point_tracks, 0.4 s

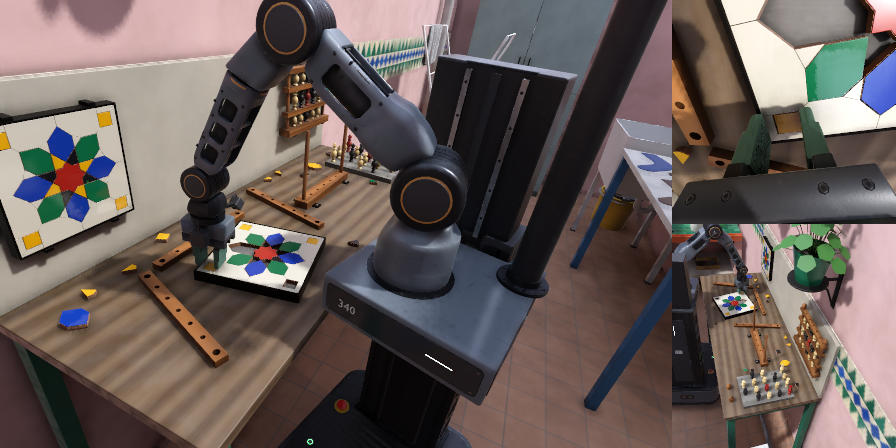R -276 75 854, -11 86 50, 97 20 -13, 33. Base. Camera 561, 10 -86 -50
0: (206.6, 209.2, 0.794)
1: (198.6, 254.4, 0.858)
2: (221.0, 259.5, 0.851)
base: (0.000, 0.000, 0.000)

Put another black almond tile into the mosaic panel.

0: (196.3, 186.8, 0.840)
1: (189.5, 231.3, 0.904)
2: (210.6, 236.0, 0.897)
